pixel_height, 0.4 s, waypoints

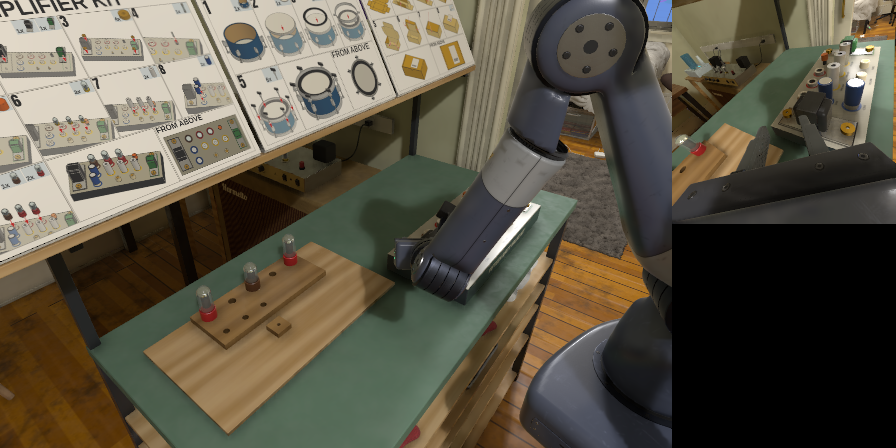R 154 493 697, 4 41 91, 100 0 -4, 43. Base. Camera 647, -1 54 84, 100 2 0

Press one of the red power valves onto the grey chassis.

R342234139493491500500 B500500500
